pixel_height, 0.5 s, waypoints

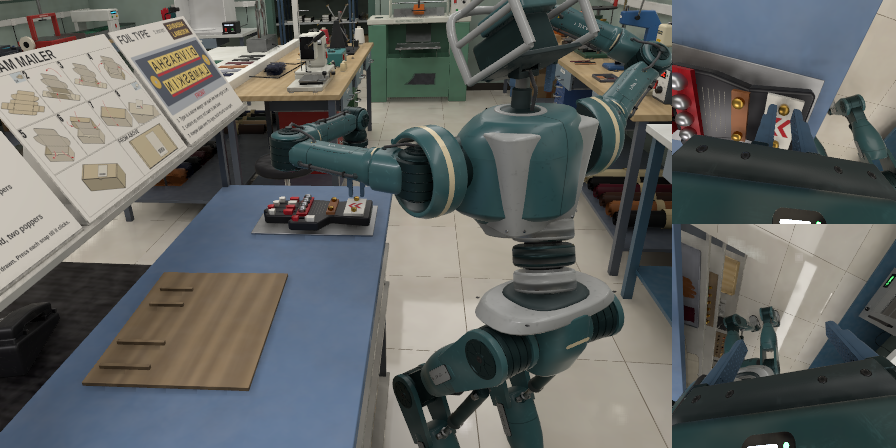R 510 324 1477, 0 100 0, 90 0 44, 110. L 31 577 1428, -1 100 -1, 99 1 -14, 21. Base. Camera 646, -2 43 90, 100 5 0

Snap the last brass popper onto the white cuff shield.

R530089321 L356190071500500500486 B500500500
